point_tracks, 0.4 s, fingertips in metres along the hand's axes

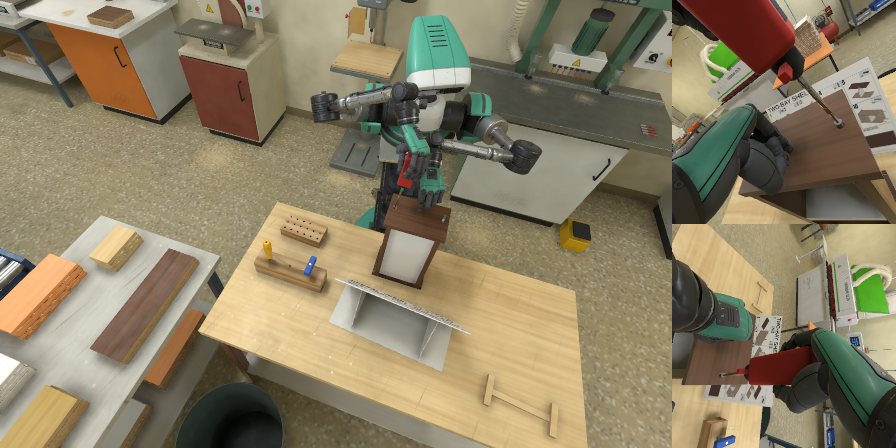R 207 -154 1004, -33 76 56, 69 60 -41, 29, tips 13 29 123, 25 79 125, 4 65 124, -12 62 121, -27 65 109. L 280 -51 1124, -7 83 55, 5 -55 83, 0, tips 21 -44 80, 17 -50 125, 6 -43 74, -10 -40 66, -22 -39 60. Base. Camera 1209, 3 -60 -80
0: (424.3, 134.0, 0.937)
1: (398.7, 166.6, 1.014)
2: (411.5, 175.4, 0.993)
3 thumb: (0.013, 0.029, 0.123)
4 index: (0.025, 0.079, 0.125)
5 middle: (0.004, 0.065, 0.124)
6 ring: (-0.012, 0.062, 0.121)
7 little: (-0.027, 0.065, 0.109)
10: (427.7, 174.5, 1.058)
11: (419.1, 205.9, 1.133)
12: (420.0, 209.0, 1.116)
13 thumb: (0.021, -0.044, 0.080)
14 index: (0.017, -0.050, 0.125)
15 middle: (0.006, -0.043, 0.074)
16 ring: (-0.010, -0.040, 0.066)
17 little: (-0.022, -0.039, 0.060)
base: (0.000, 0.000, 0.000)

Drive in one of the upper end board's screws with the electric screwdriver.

0: (423.4, 138.9, 0.939)
1: (399.4, 171.7, 1.015)
2: (408.0, 178.1, 1.001)
3 thumb: (0.027, 0.072, 0.099)
4 index: (0.020, 0.035, 0.110)
5 middle: (0.006, 0.058, 0.122)
10: (425.9, 181.2, 1.068)
11: (418.0, 211.3, 1.146)
12: (418.8, 214.6, 1.130)
13 thumb: (0.022, -0.045, 0.081)
14 index: (0.017, -0.057, 0.126)
17 little: (-0.023, -0.038, 0.060)
